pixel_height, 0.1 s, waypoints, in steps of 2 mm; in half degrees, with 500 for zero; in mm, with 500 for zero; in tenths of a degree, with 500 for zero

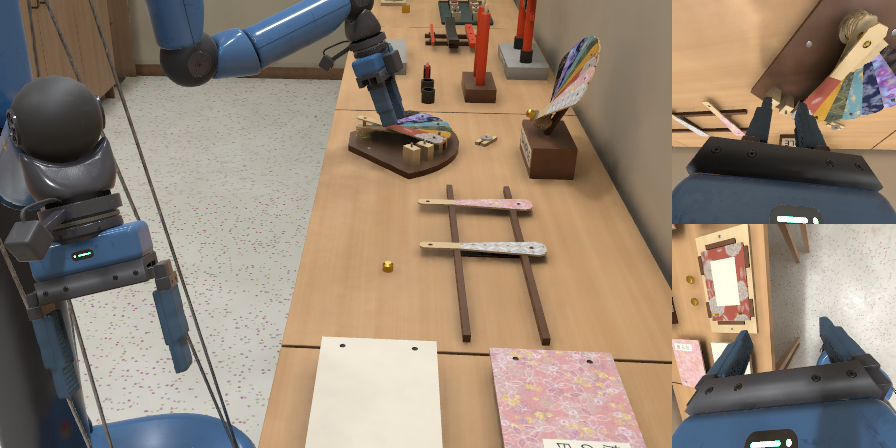R -187 442 583, 23 91 -35, -97 22 -7, 94. L 106 521 1458, 34 93 -15, 40 0 92, 34. Base. Camera 1435, 0 46 89, 100 0 0

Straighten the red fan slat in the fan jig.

R123368496500499500500 L378104457501511501500 B500501500
